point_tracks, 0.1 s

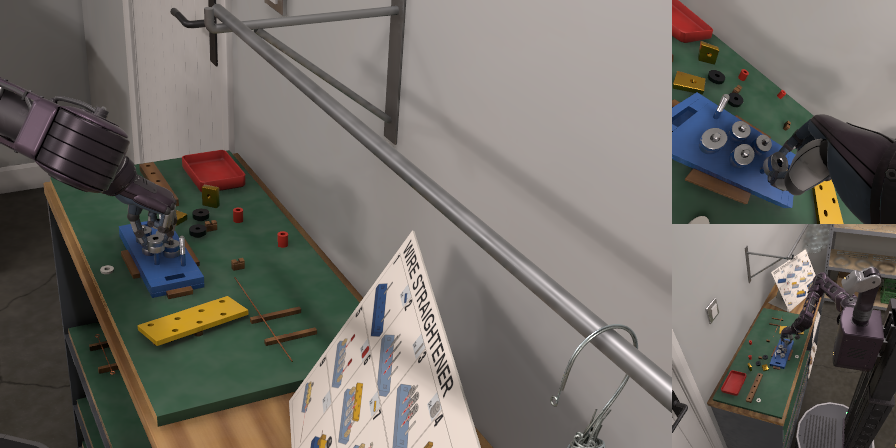R -283 21 1534, -3 88 47, 97 -9 23, 12, tips 12 22 104, 13 56 105, 6 37 53, -9 36 47, -18 35 43. Base. Camera 841, 3 -88 -47
0: (150.2, 167.2, 1.477)
1: (144.4, 237.6, 1.530)
2: (165.0, 235.7, 1.537)
3: (0.012, 0.022, 0.104)
4: (0.013, 0.056, 0.105)
5: (0.006, 0.037, 0.053)
6: (-0.009, 0.036, 0.047)
7: (-0.018, 0.035, 0.043)
base: (0.000, 0.000, 0.000)

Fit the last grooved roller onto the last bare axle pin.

0: (150.3, 169.2, 1.478)
1: (148.5, 239.1, 1.533)
2: (161.3, 237.9, 1.538)
3: (0.014, 0.033, 0.101)
4: (0.014, 0.044, 0.102)
6: (-0.009, 0.036, 0.046)
